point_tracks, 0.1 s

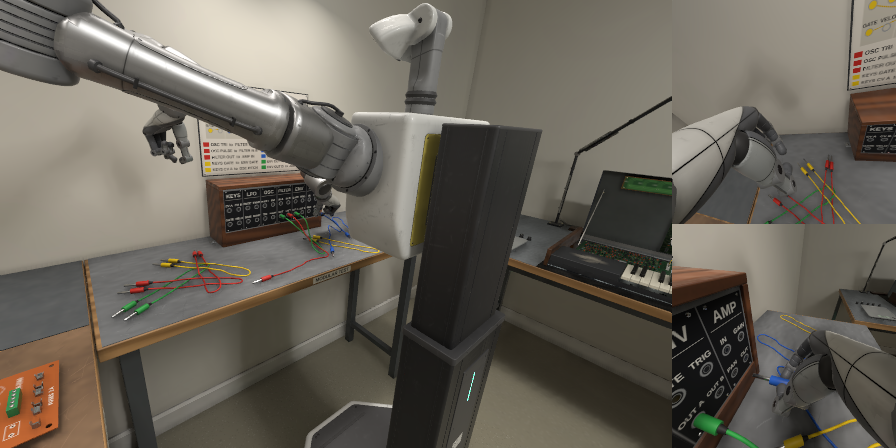R -62 -37 1244, -38 66 64, 76 -17 63, 0, tips 18 40 122, 19 62 123, 7 49 68, -11 46 60. L -405 -159 769, 4 84 54, 93 17 -33, 5, tips 17 -35 122, 19 -66 123, 7 -47 80, -11 -43 71. Base. Camera 451, 6 -95 -32
0: (330.9, 193.1, 1.167)
1: (318.2, 214.5, 1.238)
2: (322.0, 213.8, 1.251)
3: (0.018, 0.040, 0.122)
4: (0.019, 0.062, 0.123)
5: (0.007, 0.049, 0.068)
6: (-0.011, 0.046, 0.060)
10: (161.1, 112.6, 0.704)
11: (181.2, 161.6, 0.765)
12: (173.8, 160.6, 0.773)
13: (0.017, -0.035, 0.122)
14: (0.019, -0.066, 0.123)
15: (0.007, -0.047, 0.080)
16: (-0.011, -0.043, 0.071)
base: (0.000, 0.000, 0.000)

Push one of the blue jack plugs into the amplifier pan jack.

0: (328.9, 193.7, 1.178)
1: (316.3, 214.8, 1.248)
2: (320.1, 214.1, 1.261)
3: (0.022, 0.066, 0.108)
4: (0.025, 0.036, 0.106)
6: (-0.011, 0.045, 0.060)
10: (161.2, 112.6, 0.704)
11: (181.3, 161.7, 0.765)
12: (173.9, 160.7, 0.773)
13: (0.018, -0.036, 0.122)
14: (0.019, -0.065, 0.123)
16: (-0.011, -0.043, 0.070)
